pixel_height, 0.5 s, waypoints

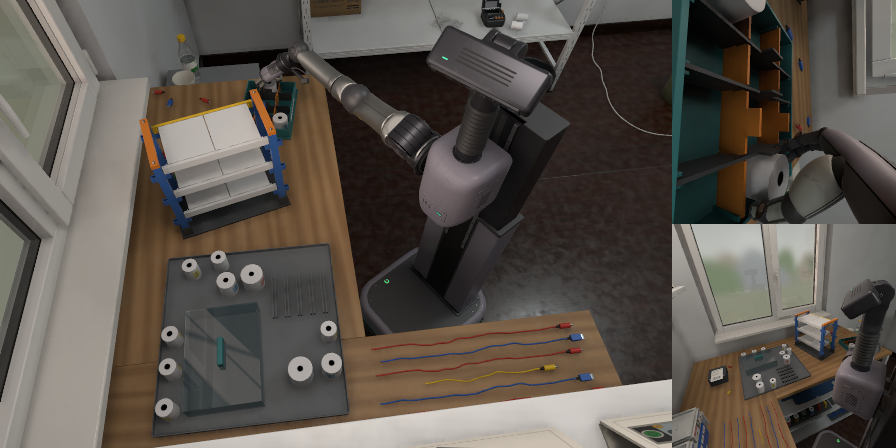R -243 1149 1348, -21 87 45, -90 0 -43, 57, tips 12 4 105, 20 73 106, 5 74 105, -8 35 50. Base. Camera 1207, 0 84 54, 100 0 0

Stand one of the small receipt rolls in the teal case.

R265063148502500501501t500500500i500500500m500500500r500499505 B500500500
